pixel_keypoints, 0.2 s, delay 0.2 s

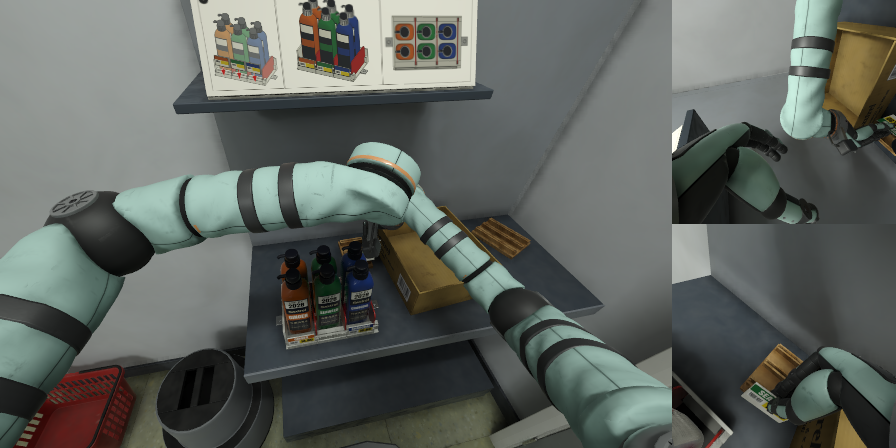R 83 68 707, -18 91 38, -28 -42 87, 0, tips 12 32 104, 17 41 105, 4 43 105. L 67 -62 472, -37 -2 93, -88 32 -35, 63, tips 13 -2 105, 17 -78 105, 3 -77 105. Base. Head -11 38. Camera 1438, 1 -74 -67

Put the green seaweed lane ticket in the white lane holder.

R572495377552564376549558378t502511496i500495498m500496498 L579435499515458497556439501t500500500i500500500m500499500 B500500500
